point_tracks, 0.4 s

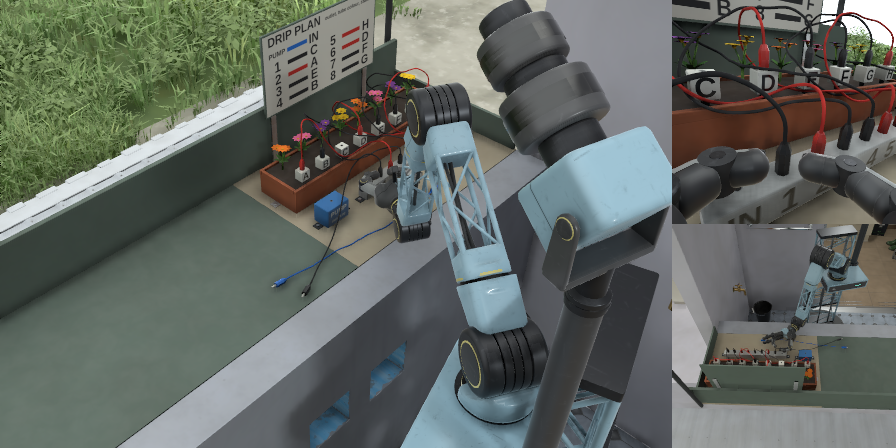R 134 -149 2156, -22 -56 80, 97 -17 15, 21, tips 0 -23 158, 30 108 169, 0 21 160, -30 110 169. Camera 2276, 0 -76 -65
0: (393.3, 193.0, 2.060)
1: (374.5, 172.3, 2.153)
2: (388.4, 170.0, 2.159)
3: (0.000, -0.023, 0.158)
4: (0.030, 0.108, 0.169)
5: (0.000, 0.021, 0.160)
6: (-0.030, 0.110, 0.169)

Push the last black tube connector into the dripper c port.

0: (399.9, 184.6, 1.971)
1: (379.0, 170.5, 2.074)
2: (393.3, 168.8, 2.082)
3: (0.000, -0.024, 0.158)
4: (0.030, 0.124, 0.157)
5: (0.000, 0.022, 0.160)
6: (-0.030, 0.124, 0.158)
